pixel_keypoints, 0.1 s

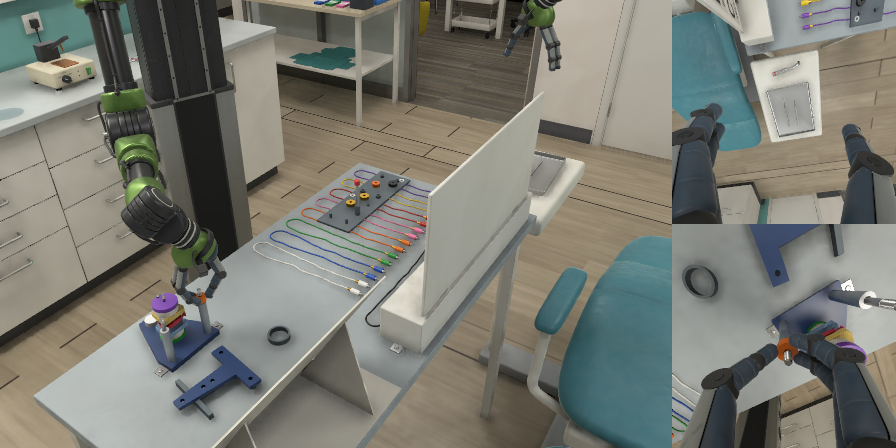R -280 147 1226, 0 84 55, -88 26 -40, 13, tips 0 -15 145, 12 14 145, -12 17 146. L 520 -444 1570, 2 83 56, -63 -42 65, 126, tips 0 75 145, 12 -74 147, -12 -74 147. Base. Camera 909, -3 -83 -55

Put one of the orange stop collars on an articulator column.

R358536503370603500361608505t500510496i500494498m500490496 B500500500
